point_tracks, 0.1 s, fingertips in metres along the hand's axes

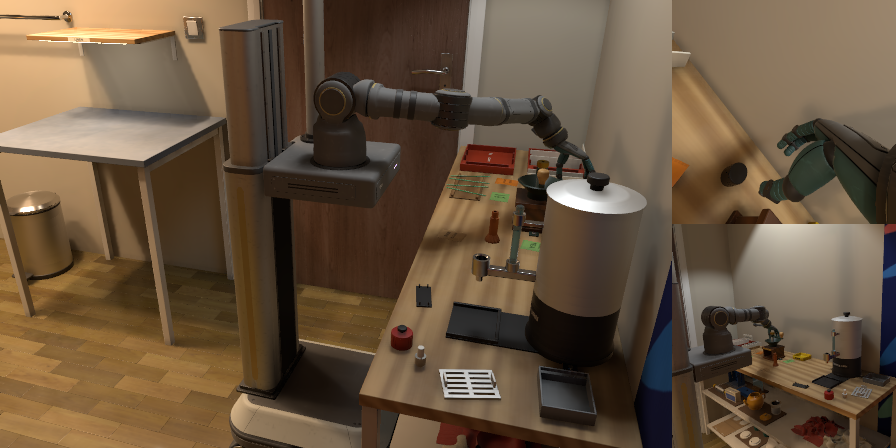R 634 -116 1569, 3 95 31, 97 5 -25, 46, tips 13 10 105, 20 69 106, 5 69 105. Base. Camera 661, -1 -91 -42
0: (575.7, 135.3, 1.532)
1: (558.4, 179.5, 1.577)
2: (584.6, 180.2, 1.561)
3 thumb: (0.013, 0.010, 0.105)
4 index: (0.020, 0.069, 0.106)
5 middle: (0.005, 0.069, 0.105)
base: (0.000, 0.000, 0.000)

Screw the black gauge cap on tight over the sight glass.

0: (574.9, 151.3, 1.549)
1: (555.2, 192.2, 1.608)
2: (580.8, 194.6, 1.590)
